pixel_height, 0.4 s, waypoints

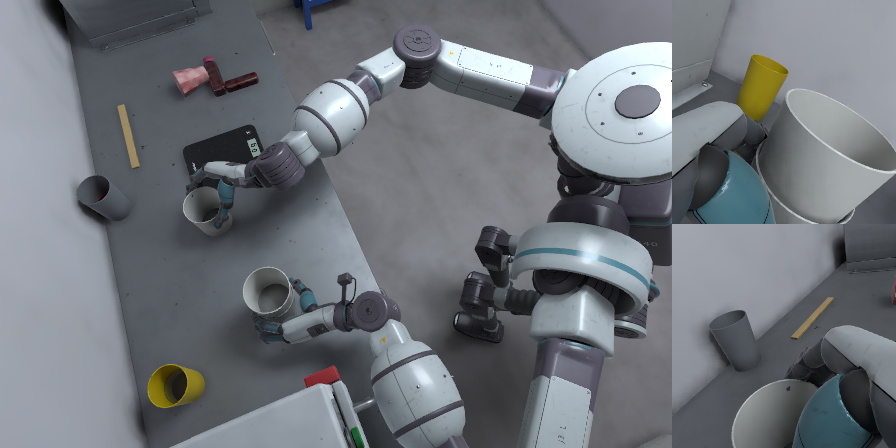R -356 909 427, -54 69 -48, -65 1 76, 91, tips 22 3 154, 30 114 155, 6 114 154. L -172 940 196, -62 54 57, 67 0 74, 87, tips 22 -5 154, 30 -113 155, 6 -112 155. Camera 1005, -3 92 38, 100 4 0

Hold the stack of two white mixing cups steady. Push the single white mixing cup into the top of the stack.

R205205101500500500481t500518501i500489501m500493500 L276300065500500500499t500500500i500500501m499500500
